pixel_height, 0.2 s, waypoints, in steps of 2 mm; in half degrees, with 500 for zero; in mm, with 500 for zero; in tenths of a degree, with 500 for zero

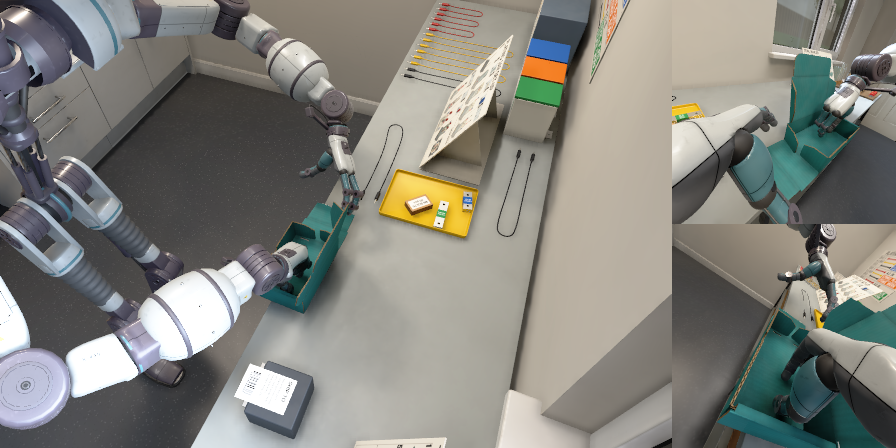R -122 1075 656, 6 100 -1, 50 -2 87, 15, tips 21 33 152, 23 83 155, 9 55 93. L -51 1014 896, -48 75 -45, -65 4 76, 119, tips 22 37 138, 30 -151 138, 6 -153 139. Base. Camera 1878, -1 79 61, 100 1 0

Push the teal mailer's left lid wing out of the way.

R294281395502500499493t501506499i501493498m500500496 L322190436508513487500t500500500i500500500 B500500500
